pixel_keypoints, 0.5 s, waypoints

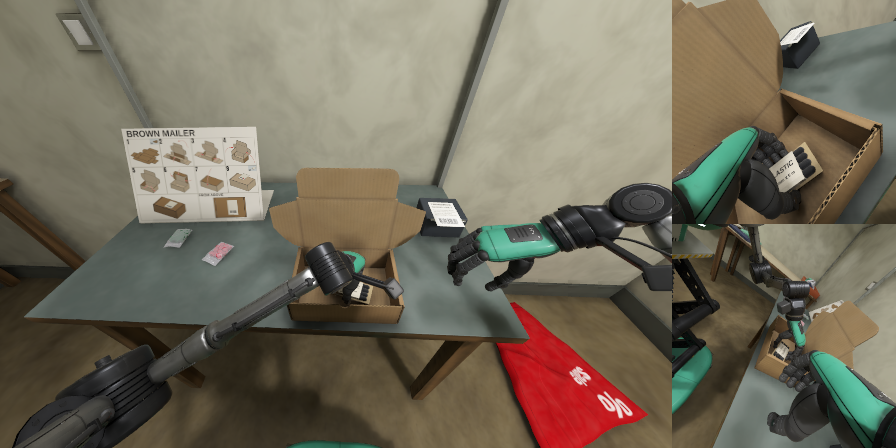R 258 107 417, -12 74 67, -97 -23 8, 45, tips 15 17 124, 21 76 125, 4 76 125, -13 77 122, -28 80 109. L 38 154 543, -1 75 66, -36 61 -71, 47, tips 15 -15 124, 21 -76 125, 4 -76 125, -13 -75 121, -28 -90 109. Base. Camera 1299, -1 -75 -66

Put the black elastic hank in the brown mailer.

R679517500652590500620579499t500500500i500500500m500500500l500500500 L518537481510608478520570489t500504500i500496500m500496500r500496500l500497499
